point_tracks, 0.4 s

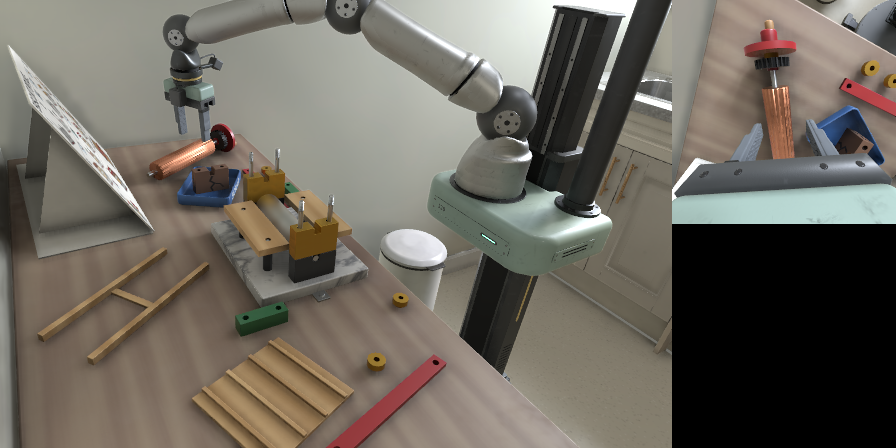R -338 -218 1153, -5 83 55, 86 31 -40, 62. Base. Camera 506, 8 -86 -50
0: (186.8, 81.1, 1.087)
1: (180.4, 127.2, 1.169)
2: (206.1, 135.4, 1.137)
base: (0.000, 0.000, 0.000)

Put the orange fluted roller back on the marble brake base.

0: (185.4, 82.1, 1.096)
1: (179.0, 127.8, 1.179)
2: (204.7, 135.8, 1.147)
